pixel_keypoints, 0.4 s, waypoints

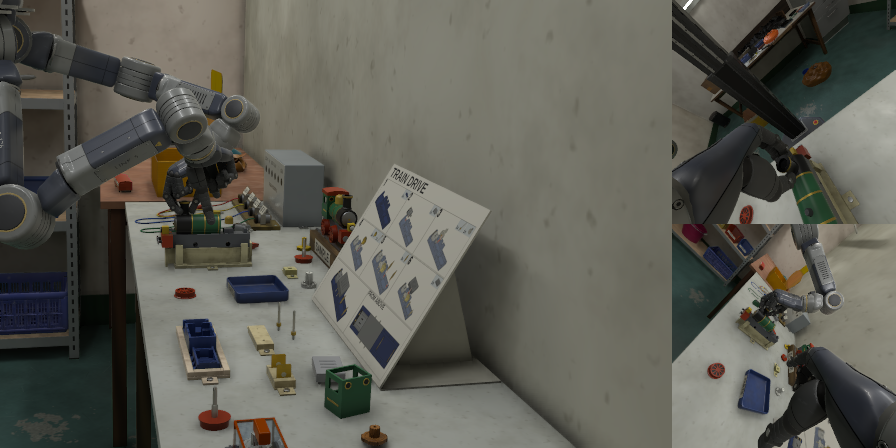R -222 -35 1542, 21 88 42, -4 -42 91, 72, tips 15 -12 123, 15 106 124, 6 43 74, -10 40 67, -21 39 60. L -327 -36 1847, -5 98 21, 97 0 24, 13, tips 15 -33 124, 24 -63 126, 7 -59 125, -10 -41 59, -21 -41 53. Base. Camera 517, 5 -97 -22

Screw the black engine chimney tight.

R359379500375485502380456499t500500500i500500500m500500500r500500500l500500500 L350393500359474501341474499t500502500i500499500m500499500r500500500l501500500 B500500500
